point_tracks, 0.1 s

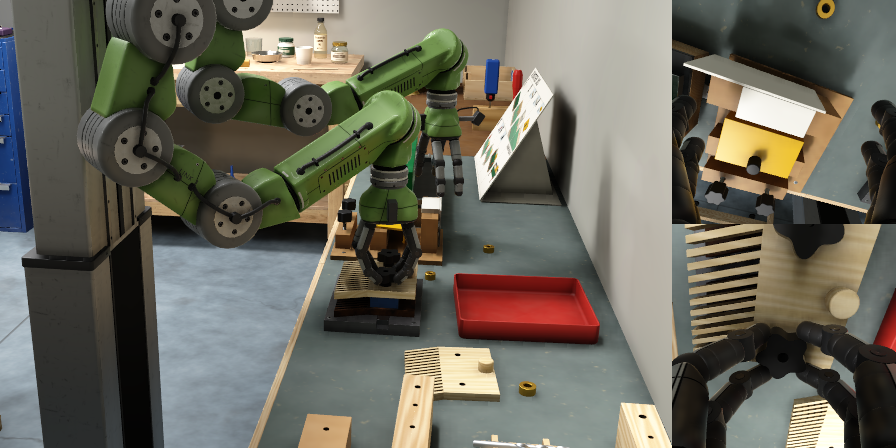R 83 78 1428, -1 95 32, 100 -2 8, 18, tips 18 -17 147, 18 17 147, -18 17 147, -18 -17 147. L 205 -90 1753, -1 95 32, 20 32 -93, 126, tips 18 74 147, 18 -74 147, -18 -74 147, -18 74 147. Base. Camera 620, 1 -95 -32
0: (387.4, 200.7, 1.390)
1: (373.8, 270.9, 1.426)
2: (396.9, 270.5, 1.429)
3: (0.018, -0.017, 0.147)
4: (0.018, 0.017, 0.147)
5: (-0.018, 0.017, 0.147)
6: (-0.018, -0.017, 0.147)
10: (439.7, 119.7, 1.714)
11: (448.5, 188.6, 1.686)
12: (426.0, 169.0, 1.821)
13: (0.018, 0.074, 0.147)
14: (0.018, -0.074, 0.147)
15: (-0.018, -0.074, 0.147)
16: (-0.018, 0.074, 0.147)
base: (0.000, 0.000, 0.000)

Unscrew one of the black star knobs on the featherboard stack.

0: (386.8, 201.1, 1.390)
1: (377.7, 271.5, 1.426)
2: (391.6, 270.7, 1.430)
3: (0.018, -0.007, 0.143)
4: (0.018, 0.006, 0.142)
5: (-0.018, 0.006, 0.142)
6: (-0.018, -0.005, 0.142)
10: (439.6, 119.7, 1.714)
11: (448.4, 188.6, 1.685)
12: (425.9, 168.9, 1.821)
